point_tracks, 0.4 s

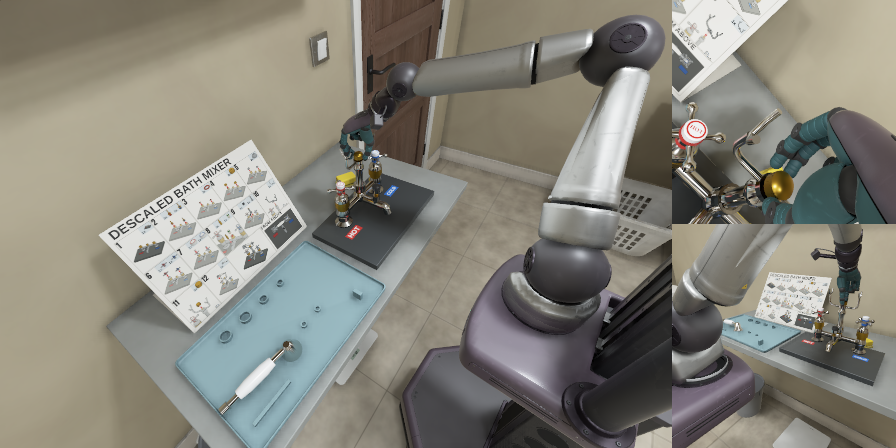R 61 -192 856, 11 63 77, -91 -25 34, 25, tips 15 27 124, 24 67 125, 6 66 125, -10 41 65, -21 39 59. Base. Camera 1504, -9 -70 -71
0: (354.3, 114.2, 0.764)
1: (364.6, 154.8, 0.849)
2: (349.5, 151.9, 0.864)
3: (0.015, 0.027, 0.124)
4: (0.024, 0.067, 0.125)
5: (0.006, 0.066, 0.125)
6: (-0.010, 0.041, 0.065)
7: (-0.021, 0.039, 0.059)
base: (0.000, 0.000, 0.000)

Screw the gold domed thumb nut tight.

0: (360.0, 113.4, 0.761)
1: (364.7, 151.1, 0.858)
2: (350.7, 152.8, 0.855)
3: (0.015, 0.028, 0.124)
4: (0.024, 0.060, 0.125)
5: (0.006, 0.064, 0.125)
6: (-0.010, 0.041, 0.066)
